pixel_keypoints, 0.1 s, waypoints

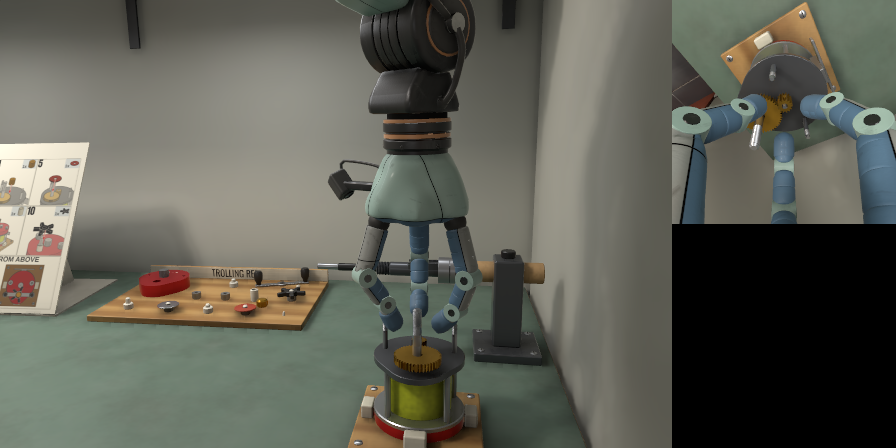R 77 82 524, 3 98 20, 94 -10 32, 31, tips 0 -24 147, 20 12 147, -20 12 147. Base. Camera 309, -3 -98 -20

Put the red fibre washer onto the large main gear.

R550349505537546513583529517t500499500i500500500m500500500 B500500500
